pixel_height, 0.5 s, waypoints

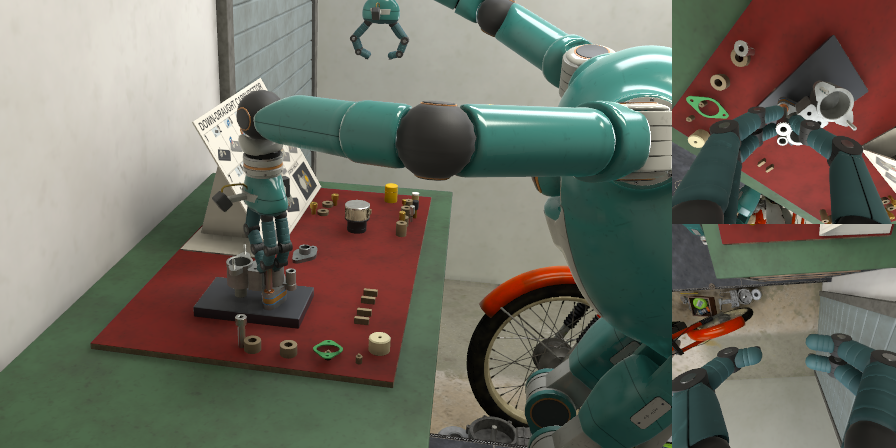R 112 312 1797, -1 100 0, -98 -1 18, 42, tips 0 -30 129, 12 29 130, -12 29 130. L -101 495 1023, 0 100 1, -55 0 83, 7, tips 0 14 145, 12 -9 145, -12 -13 146. Base. Camera 610, 1 39 92, 100 -2 0

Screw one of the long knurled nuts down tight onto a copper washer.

R378058297500500500499t500500500i500500500m500500500 L265258115499632501493t500496499i500499501m500504499 B500500500
